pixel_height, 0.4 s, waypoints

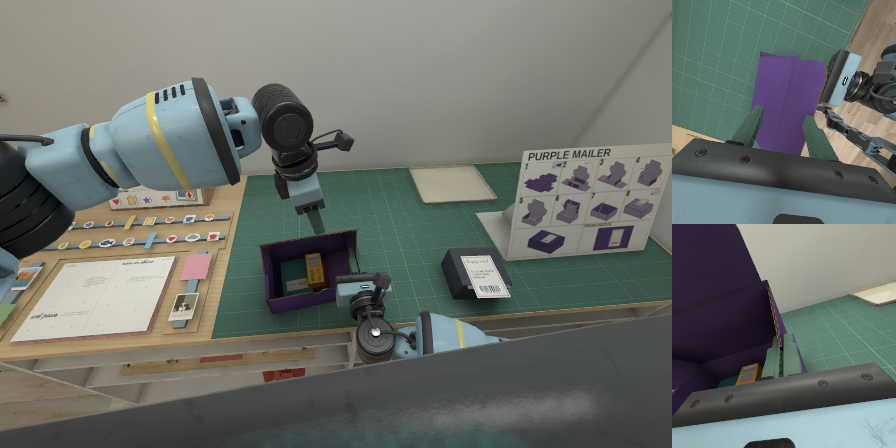R 43 516 372, -14 6 99, 99 7 13, 2. L -40 374 363, 16 98 8, 23 4 -97, 56. Base. Camera 630, 0 74 67, 100 0 0

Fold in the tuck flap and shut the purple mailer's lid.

R353253112498500500498 L317230228504500500499 B500500500
